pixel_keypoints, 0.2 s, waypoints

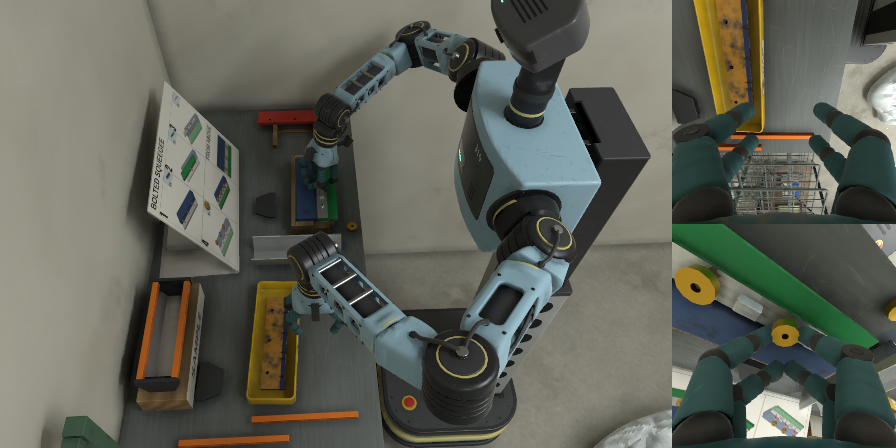R -55 -108 1410, -21 70 68, 61 64 -47, 19, tips 19 -16 130, 19 19 131, -19 7 127, -19 -7 127. L -39 188 1050, -1 61 80, 100 -3 4, 54, tips 19 35 131, 19 -35 131, -19 -35 130, -19 34 131. Base. Camera 1125, 1 -61 -80

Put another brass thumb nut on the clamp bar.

R487382500476432497481441502t500508497i500484494m500499499r500501499 L478595500t500500500i500501501m500500500r500500500 B500500500
